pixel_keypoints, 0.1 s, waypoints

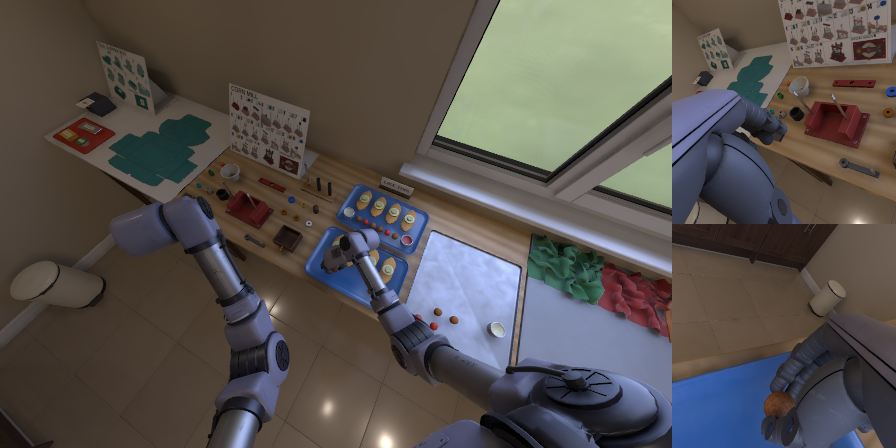R -6 177 878, 0 49 87, -99 15 -8, 21, tips 15 27 124, 22 62 126, 5 63 125, -12 41 61, -27 38 55. L -340 16 588, 0 48 88, 42 79 -44, 96, tips 15 12 123, 26 -105 124, 5 -106 125, -16 -106 122, -40 -102 103. Base. Camera 913, 0 -48 -88

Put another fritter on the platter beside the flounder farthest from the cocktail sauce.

R492551527497566523490567525t501506498i500498499m500498499r500500501l500500500 L343469500375535500367482500 B500500500
